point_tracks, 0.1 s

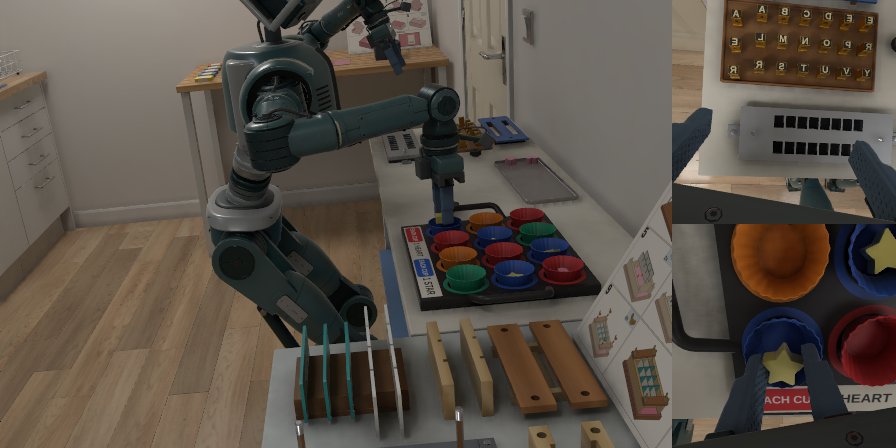R 200 -19 1382, 10 93 35, 21 33 -92, 29. L 173 -430 2033, 46 85 26, -15 36 -92, 110. Base. Camera 1403, -10 -93 -35
0: (439.5, 150.4, 1.339)
1: (438.4, 208.8, 1.405)
2: (447.5, 217.2, 1.360)
10: (378.8, 24.7, 2.002)
11: (396.8, 69.2, 1.973)
12: (400.2, 61.4, 2.093)
base: (0.000, 0.000, 0.000)

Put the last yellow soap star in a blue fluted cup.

0: (439.7, 148.6, 1.339)
1: (437.3, 205.9, 1.411)
2: (449.2, 216.7, 1.353)
